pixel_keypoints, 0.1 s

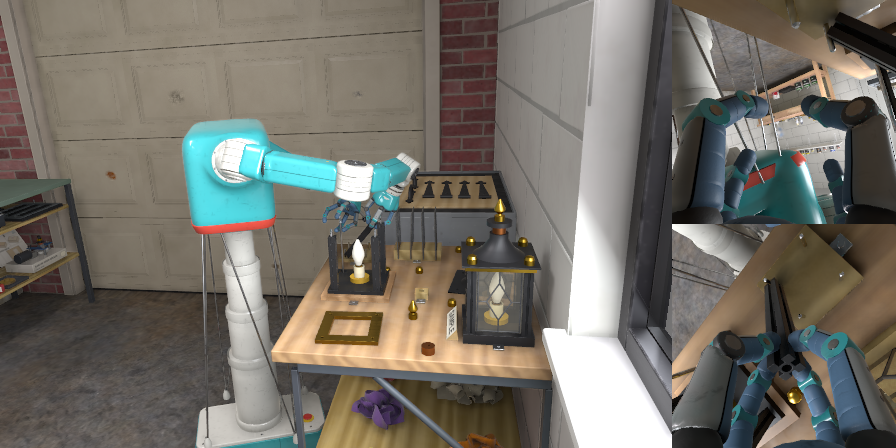R 117 -2 1693, -42 78 46, 86 50 -7, 12, tips 0 -13 123, 13 0 123, 0 13 122, -12 0 123. L 4 5 1804, -48 76 -45, 88 42 -23, 58, tips 0 27 123, 25 0 122, 0 -44 123, -61 0 123. Base. Camera 645, -6 -95 -30

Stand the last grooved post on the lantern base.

R555449500535492499541496502t500527480i465500468m500465469r536500467 L516462500511509499489493500t500500500i500500500m500499500r500500500 B500500500
